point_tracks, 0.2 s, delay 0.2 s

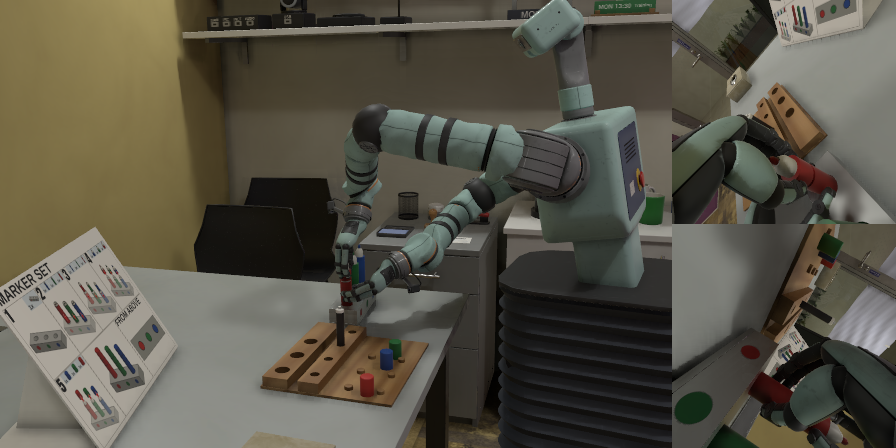R 27 156 1646, -91 31 27, -20 24 -95, 20, tips 13 22 104, 20 55 106, 6 55 105. L 23 107 1633, 3 97 24, 30 -24 92, 18, tips 12 -21 104, 20 -53 106, 5 -50 105. Base. Camera 610, -3 -97 -24
0: (397.0, 276.6, 1.614)
1: (348.7, 289.5, 1.665)
2: (345.4, 295.3, 1.627)
3: (0.013, 0.022, 0.104)
4: (0.020, 0.055, 0.106)
5: (0.006, 0.055, 0.105)
10: (343.9, 218.6, 1.604)
11: (347.8, 268.4, 1.651)
12: (342.8, 273.5, 1.616)
13: (0.012, -0.021, 0.104)
14: (0.020, -0.053, 0.106)
15: (0.005, -0.050, 0.105)
base: (0.000, 0.000, 0.000)

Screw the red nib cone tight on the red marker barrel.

0: (397.6, 276.7, 1.613)
1: (348.7, 290.7, 1.657)
2: (346.7, 294.4, 1.634)
3: (0.015, 0.036, 0.100)
4: (0.018, 0.045, 0.103)
5: (0.005, 0.047, 0.102)
10: (343.2, 218.5, 1.604)
11: (349.4, 270.1, 1.637)
12: (340.2, 271.7, 1.628)
13: (0.014, -0.035, 0.101)
14: (0.018, -0.045, 0.103)
15: (0.004, -0.045, 0.102)
